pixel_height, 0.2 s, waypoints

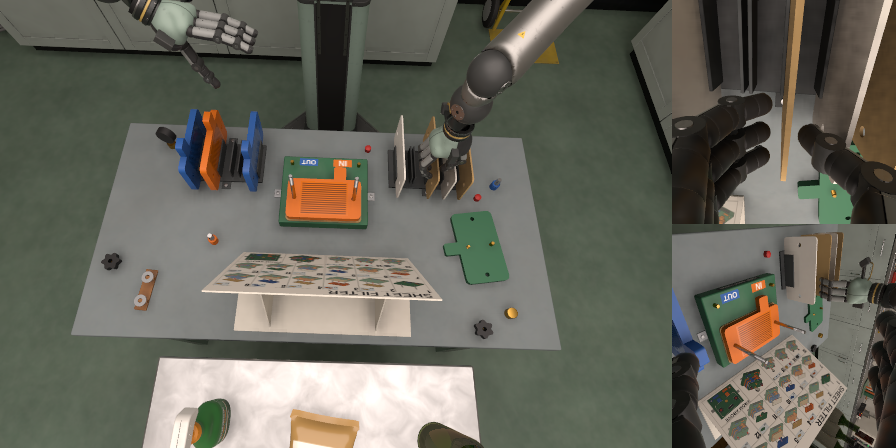R -203 576 580, 76 64 -13, 64 -77 0, 126, tips 0 -75 145, 23 74 147, 0 74 147, -23 74 147. L 271 789 469, 0 100 0, 100 0 -3, 20, tips 0 20 145, 23 -18 147, 0 -18 147, -23 -18 147. Base. Camera 906, 2 93 37, 100 -3 0

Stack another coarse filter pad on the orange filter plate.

R228060330500500500500t500500500i500500500m500500500r500499500 L436165118500502500481t500490500i500511500m500510500r500510500 B500500500
